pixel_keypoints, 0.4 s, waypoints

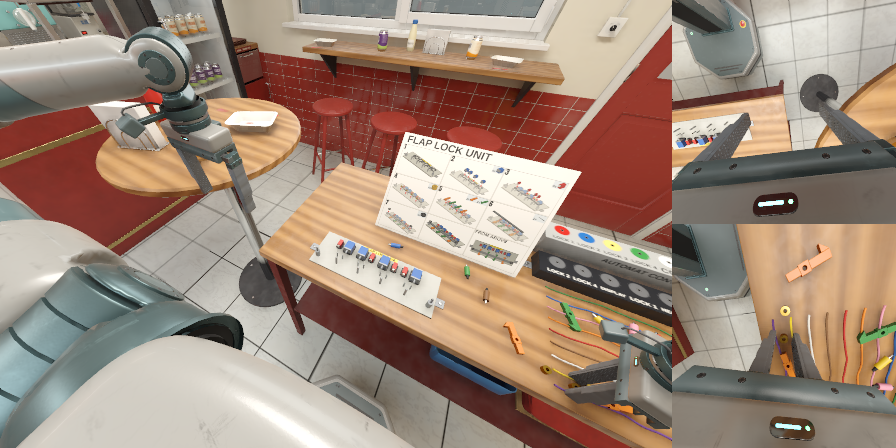R 490 330 454, 0 67 74, 70 -53 48, 30. L -253 -64 519, 0 67 74, -88 -35 32, 128. Base. Camera 573, 0 -67 -74

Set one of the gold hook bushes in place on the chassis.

R797727503738747518739734487 L368386500369443500415473500 B500500500
